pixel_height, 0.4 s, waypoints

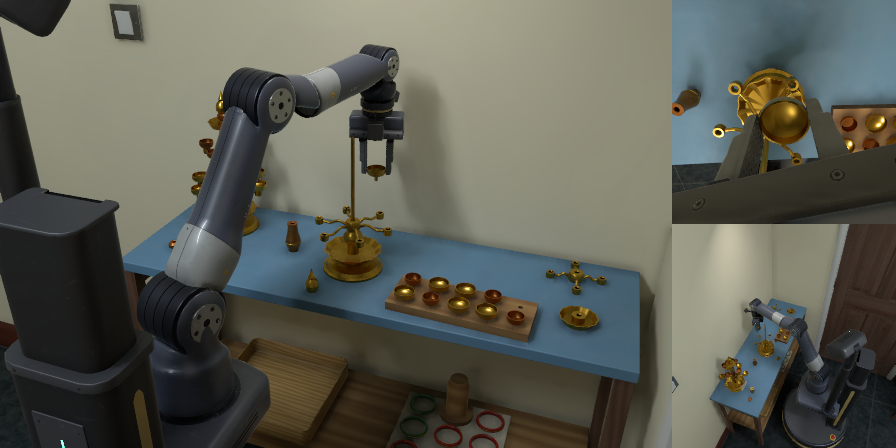R 80 561 1347, 0 100 0, 99 0 -15, 41. Base. Camera 774, -1 46 89, 100 1 0

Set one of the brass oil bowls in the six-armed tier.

R348177177500506500491 B500500500
